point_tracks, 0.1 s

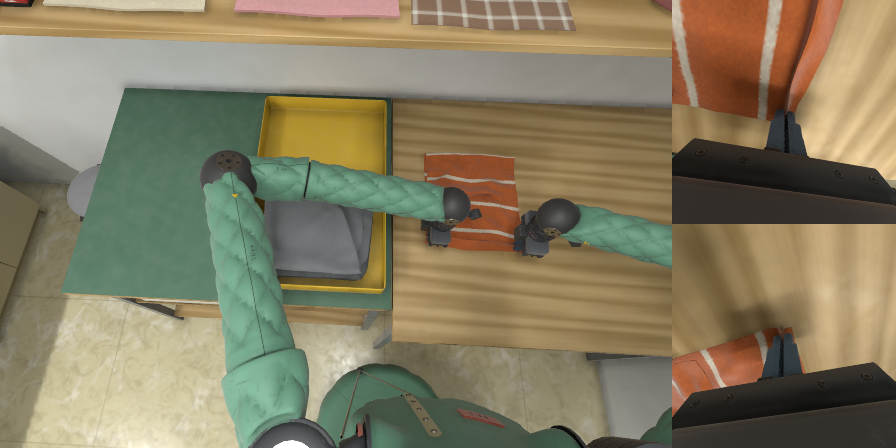R 509 61 1079, 1 36 93, -14 92 -36, 2. L 268 36 1091, 1 37 93, -9 92 -37, 2. Base. Camera 1046, -1 -37 -93
0: (538.1, 229.8, 0.967)
1: (517.3, 241.0, 1.083)
2: (517.6, 248.6, 1.075)
10: (440.5, 219.5, 0.979)
11: (430.1, 239.4, 1.086)
12: (430.1, 232.0, 1.095)
base: (0.000, 0.000, 0.000)

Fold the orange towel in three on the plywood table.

0: (540.6, 225.8, 0.957)
1: (519.3, 237.8, 1.073)
2: (519.6, 245.2, 1.065)
10: (441.5, 215.6, 0.969)
11: (430.9, 235.8, 1.077)
12: (430.9, 229.0, 1.085)
